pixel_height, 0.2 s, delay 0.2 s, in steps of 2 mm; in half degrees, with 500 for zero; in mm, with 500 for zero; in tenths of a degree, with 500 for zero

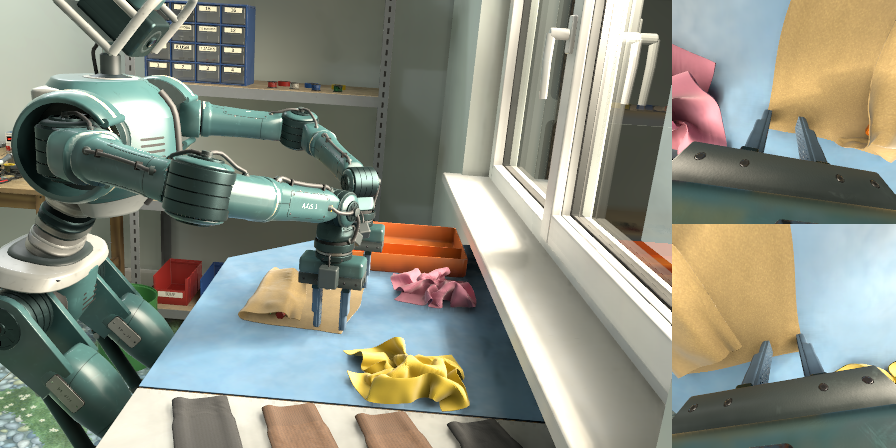R 18 487 1071, 0 100 1, 98 0 -22, 35. L 65 487 1279, 0 100 0, -99 0 14, 35. Base. Camera 1242, 2 28 96, 100 -6 0

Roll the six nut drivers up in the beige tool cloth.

R329320377500500500497 L352280377500500500496 B500500500
